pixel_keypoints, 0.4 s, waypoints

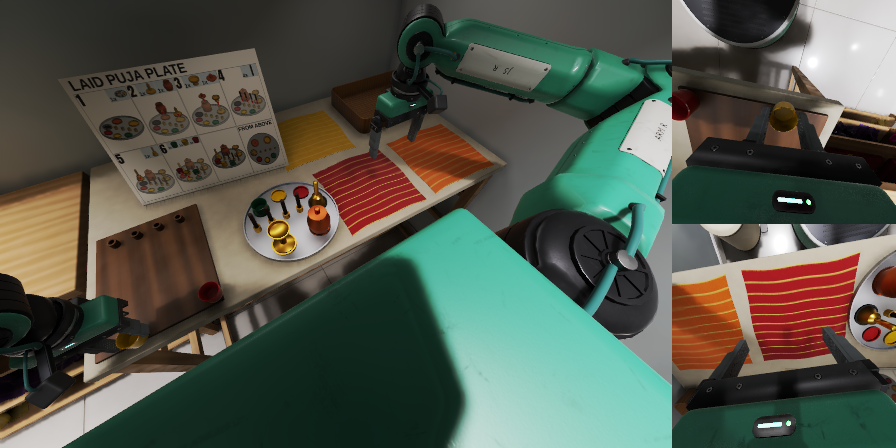R 139 -196 546, 0 54 84, -85 44 -29, 110. L -385 210 412, 0 54 84, -85 44 -28, 40. Base. Head -32 57. Camera 1260, 0 -54 -84

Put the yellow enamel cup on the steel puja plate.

R569303499576366500534393499 L211642447267672461301646459 B500500500
